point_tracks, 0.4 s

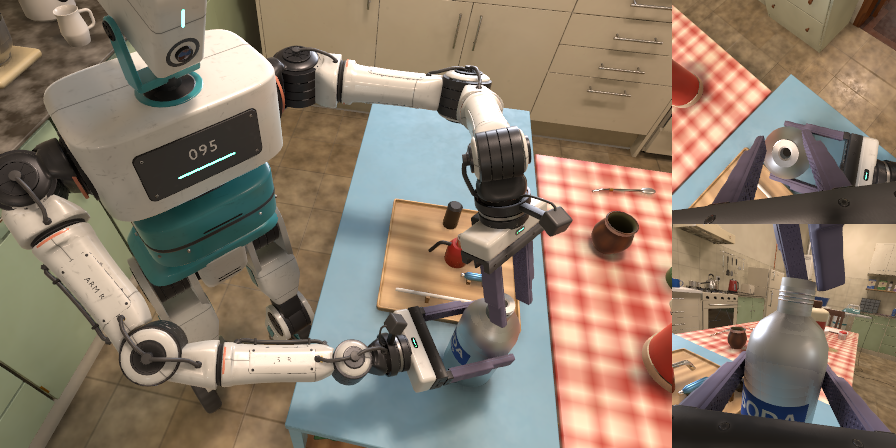R 271 189 784, 96 -13 25, 26 75 -61, 96. L 268 126 686, 26 82 51, -78 49 -39, 52. Base. Camera 1677, 0 -63 -78
0: (427.3, 344.5, 0.754)
1: (474.7, 302.6, 0.819)
2: (505.8, 361.9, 0.748)
10: (504.9, 242.4, 0.625)
11: (495.0, 318.3, 0.672)
12: (524.5, 292.3, 0.700)
base: (0.000, 0.000, 0.000)

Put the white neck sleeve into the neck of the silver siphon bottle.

0: (427.2, 344.5, 0.754)
1: (475.9, 304.8, 0.816)
2: (504.2, 359.1, 0.751)
10: (509.5, 233.4, 0.619)
11: (499.0, 310.4, 0.667)
12: (528.0, 284.2, 0.695)
